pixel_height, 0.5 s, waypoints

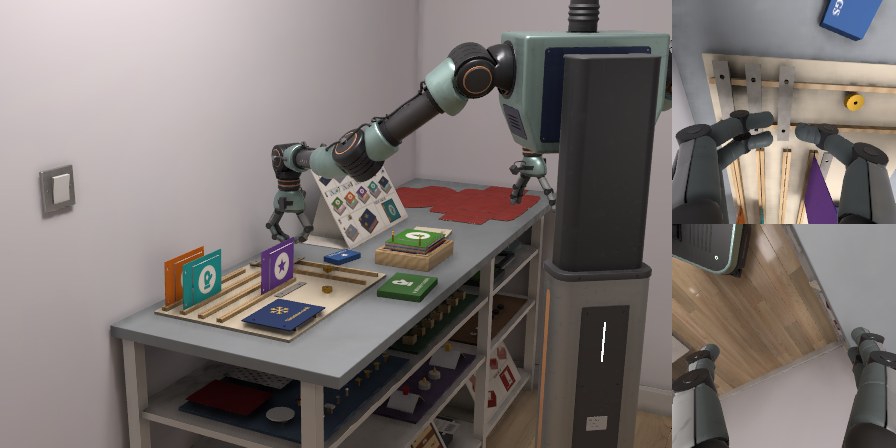R 585 623 2492, 8 100 -2, -52 6 85, 126, tips 0 -81 142, 12 80 143, -12 80 143. L -124 663 2236, 1 100 0, 88 -1 -47, 21, tips 0 20 130, 12 -18 130, -12 -18 131. Base. Camera 741, 0 26 96, 100 0 0

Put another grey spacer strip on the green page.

R534204118t500500501i500500500m500500500 L289263020503501500499t500500500i500500500m500500500 B500500500
